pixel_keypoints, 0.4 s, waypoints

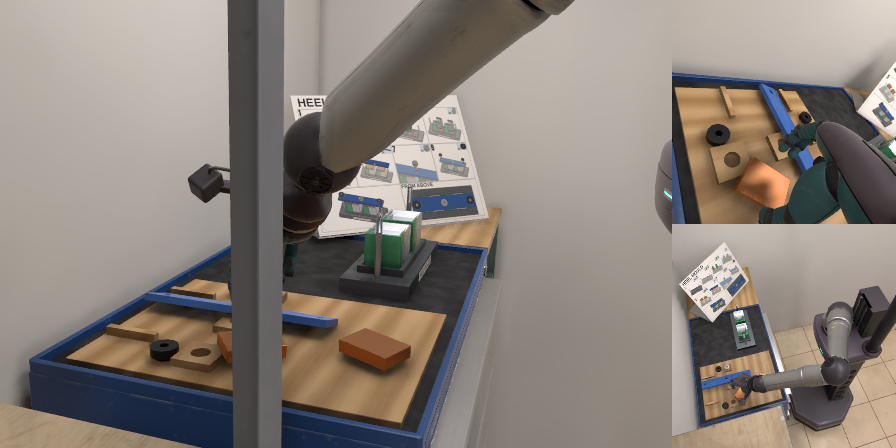R -96 97 759, -12 95 28, -39 -30 87, 68, tips 15 5 124, 24 88 125, 7 89 126, -10 40 66, -21 39 60. Base. Camera 357, 3 -97 -25

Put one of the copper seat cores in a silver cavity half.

R424522517425687523407646506t500506500i499496500m500496499r500499500l500501500
